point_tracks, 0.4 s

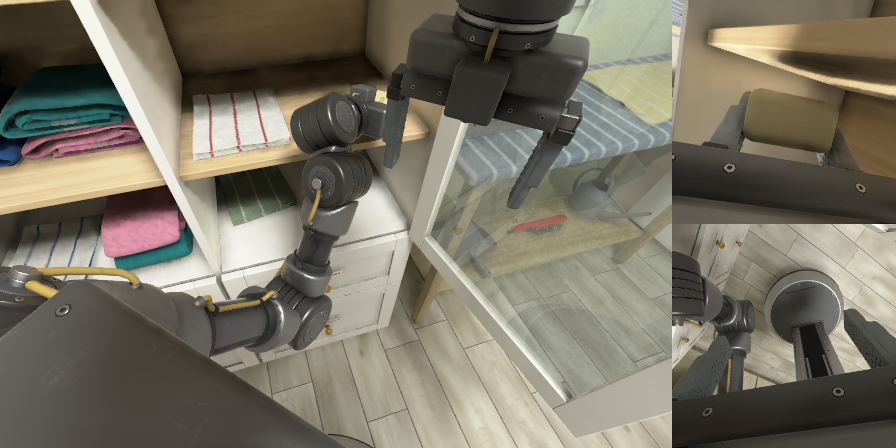R 111 -50 310, 0 65 76, 88 36 -31, 110. L 87 -222 620, 50 -40 77, -85 -37 36, 55. Camera 644, 0 -65 -76
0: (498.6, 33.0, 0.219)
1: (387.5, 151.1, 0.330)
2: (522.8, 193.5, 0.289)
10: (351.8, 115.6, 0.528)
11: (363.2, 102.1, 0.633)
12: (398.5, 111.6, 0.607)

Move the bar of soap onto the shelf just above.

0: (499.2, 32.4, 0.218)
1: (387.7, 150.8, 0.329)
2: (523.3, 193.3, 0.289)
10: (349.6, 94.4, 0.567)
11: (359.8, 92.2, 0.677)
12: (385.6, 98.8, 0.659)
